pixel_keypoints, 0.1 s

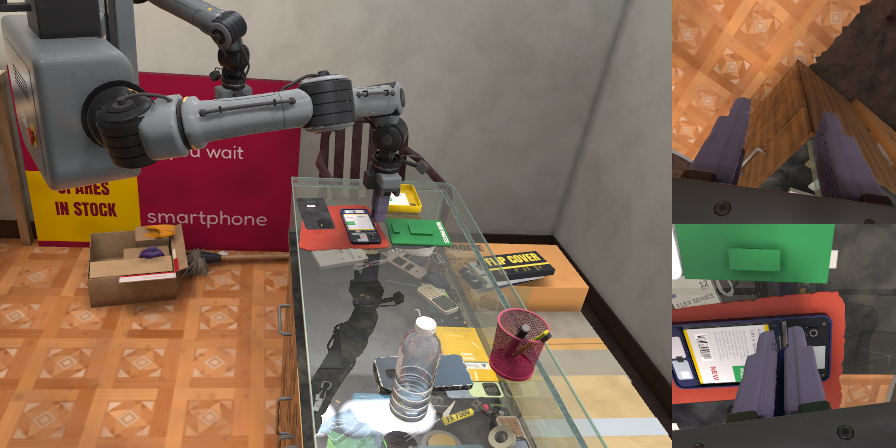R 103 -22 1467, -10 86 50, 28 51 -81, 9. L -295 -275 1747, -9 86 49, 82 -22 53, 50. Base. Camera 1723, 9 -86 -50

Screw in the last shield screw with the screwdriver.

R548420499542483497540489502 L397296500 B500500500
